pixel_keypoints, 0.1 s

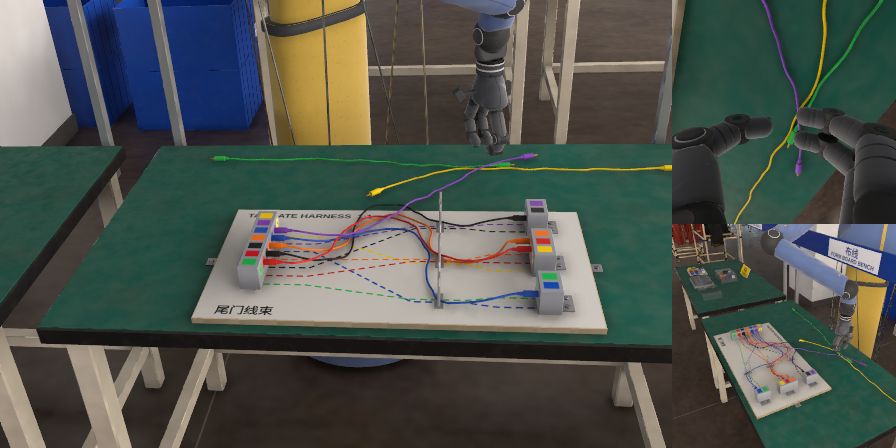R 339 -171 1787, 5 86 50, -26 -47 84, 24, tips 0 -24 159, 15 23 160, -15 23 160. Base. Camera 882, -6 -85 -52

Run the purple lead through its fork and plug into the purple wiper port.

R666311514668390516660380512t500499500i500500500m500500500 B500500500
